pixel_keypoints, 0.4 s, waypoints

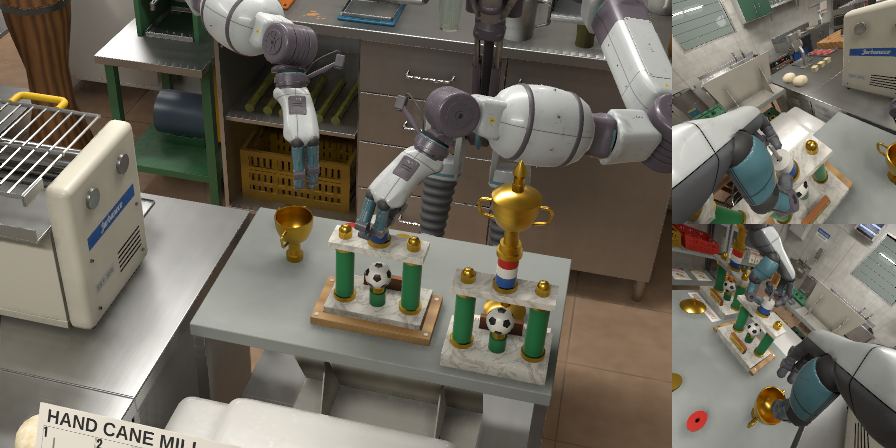R -63 -101 1968, -2 81 58, 7 58 -81, 38, tips 21 28 153, 34 87 155, 9 87 154. L 80 8 1816, -17 72 67, 58 -48 66, 27, tips 24 -25 133, 25 -90 135, 9 -54 91. Base. Camera 1273, 0 -81 -58

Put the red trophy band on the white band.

R467344500467412499468433501t500500500i500500500m500500500 L561384481553454481540470482t500500500i500500500m500500501 B500500500
